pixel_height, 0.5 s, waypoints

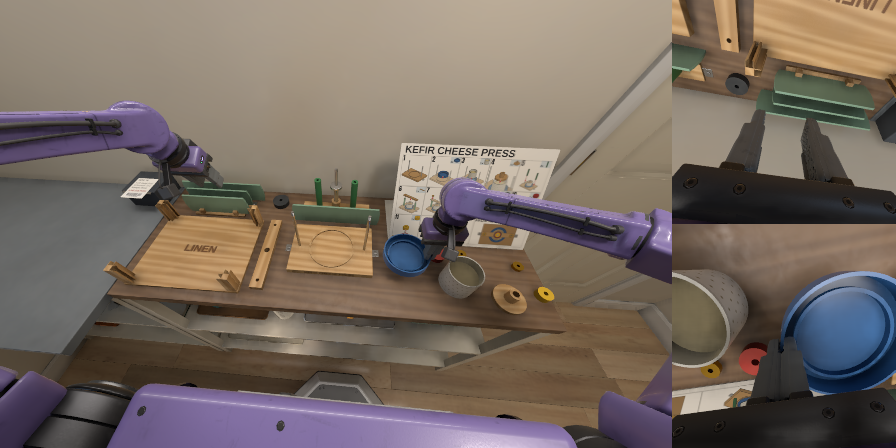R 257 528 326, 0 100 0, -100 0 7, 4. L -329 380 455, 3 91 42, -100 0 8, 40. Base. Camera 604, 0 78 63, 100 0 0

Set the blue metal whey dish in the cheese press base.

R431218222500518500496 L208180224 B500500500
